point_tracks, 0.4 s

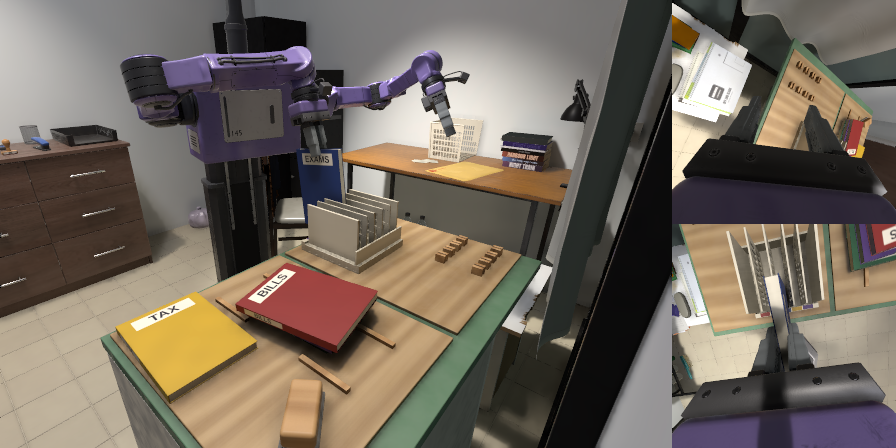R -44 -186 909, 23 96 18, -66 29 -70, 16. L 327 -279 1030, 26 95 -20, -40 -8 -91, 60. Base. Camera 433, 0 -92 -40
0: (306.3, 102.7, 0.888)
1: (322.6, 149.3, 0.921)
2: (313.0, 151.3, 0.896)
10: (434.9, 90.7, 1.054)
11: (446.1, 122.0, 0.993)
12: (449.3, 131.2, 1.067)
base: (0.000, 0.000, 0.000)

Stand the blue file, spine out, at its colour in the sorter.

0: (337.8, 104.4, 0.825)
1: (348.3, 155.5, 0.861)
2: (342.9, 156.8, 0.847)
10: (434.9, 90.8, 1.054)
11: (446.2, 122.1, 0.994)
12: (449.3, 131.2, 1.067)
